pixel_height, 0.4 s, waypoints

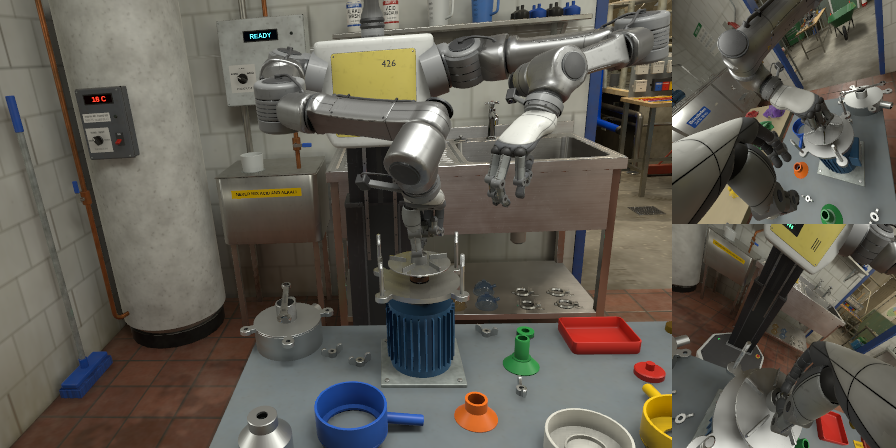R 132 360 853, 1 100 0, 35 0 94, 0, tips 18 38 122, 19 62 123, 7 47 70, -11 45 61. L 296 260 858, 0 100 0, 77 0 64, 40, tips 14 -23 134, 26 -78 135, 7 -79 135, -11 -43 71. Base. Camera 602, -2 32 95, 100 7 0

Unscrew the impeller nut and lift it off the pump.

R419252242501482501501t500507497i502491496m500501498r500501498 L509193342500500500501t500500500i500500500m500500500r500500499 B500500500
